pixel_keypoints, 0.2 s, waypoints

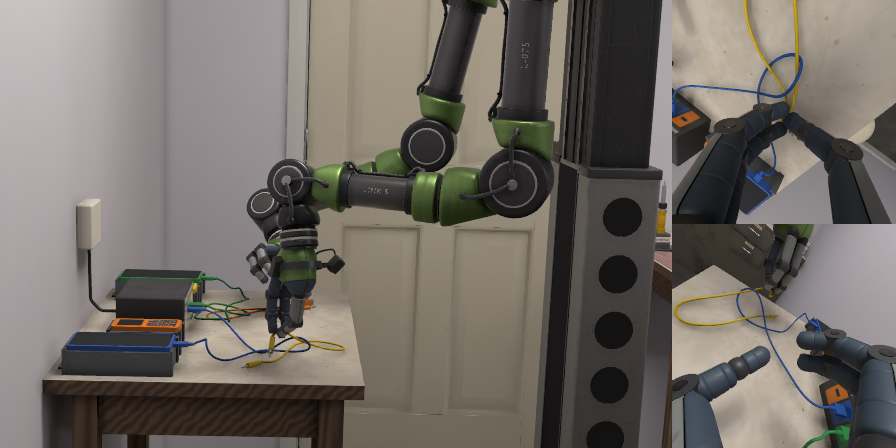R -109 108 1862, -13 38 -92, -73 -66 -17, 23, tips 0 -21 129, 12 19 131, -12 19 130. L -89 164 1681, -24 84 49, 39 54 -75, 0, tips 0 9 146, 12 -3 148, -12 -3 148. Base. Camera 1347, 3 -98 -17

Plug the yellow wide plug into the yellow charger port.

R450547500446599500431578500t500500500i500499500m500500500 L457554494441632509442619509t500493498i500506497m500506497 B500499500
